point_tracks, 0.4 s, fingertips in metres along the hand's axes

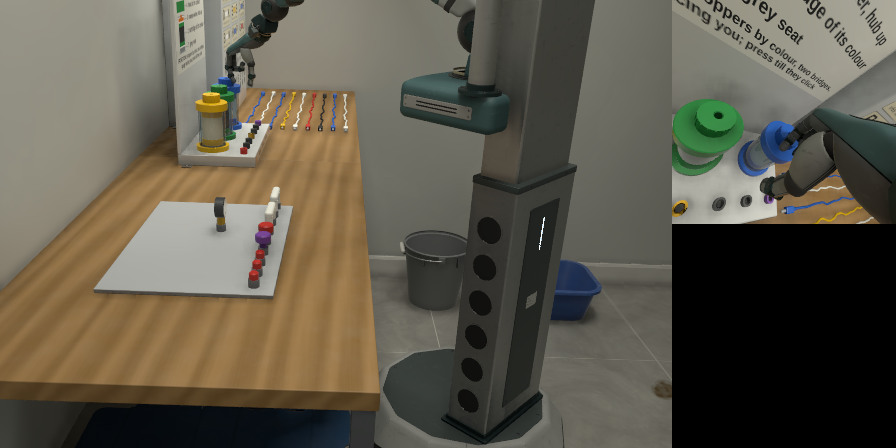R -276 -414 1945, -3 93 37, -85 -22 48, 32, tips 15 10 125, 15 70 124, 7 43 74. Base. Camera 518, 3 -93 -37
0: (238.1, 35.9, 1.902)
1: (246.0, 80.0, 1.933)
2: (231.9, 77.9, 1.958)
3 thumb: (0.015, 0.010, 0.125)
4 index: (0.015, 0.070, 0.124)
5 middle: (0.007, 0.043, 0.074)
base: (0.000, 0.000, 0.000)

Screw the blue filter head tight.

0: (227.6, 36.4, 1.903)
1: (236.7, 80.6, 1.934)
2: (221.2, 78.4, 1.960)
4 index: (0.017, 0.082, 0.125)
base: (0.000, 0.000, 0.003)
